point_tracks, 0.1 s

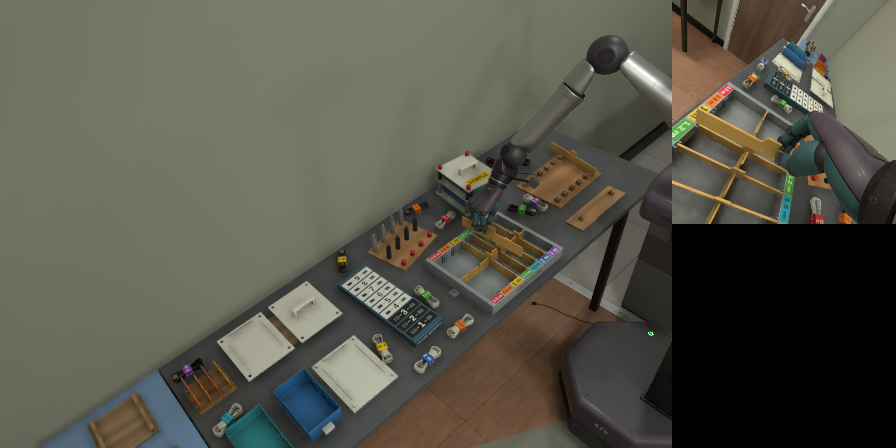R 455 12 1659, 8 78 62, -80 42 -43, 0, tips 15 41 124, 23 54 126, 6 55 125, -10 42 56, -22 42 51. Base. Camera 1298, -12 -74 -66
0: (487.3, 195.0, 1.585)
1: (485.9, 225.5, 1.663)
2: (481.4, 228.3, 1.654)
3: (0.015, 0.041, 0.124)
4: (0.023, 0.054, 0.126)
5: (0.006, 0.055, 0.125)
6: (-0.010, 0.042, 0.056)
7: (-0.022, 0.042, 0.051)
base: (0.000, 0.000, 0.000)

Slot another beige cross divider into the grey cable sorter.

0: (477.6, 210.5, 1.573)
1: (476.5, 240.6, 1.651)
2: (472.0, 243.4, 1.642)
3: (0.017, 0.054, 0.119)
4: (0.022, 0.047, 0.123)
5: (0.006, 0.050, 0.122)
6: (-0.011, 0.042, 0.056)
7: (-0.021, 0.041, 0.052)
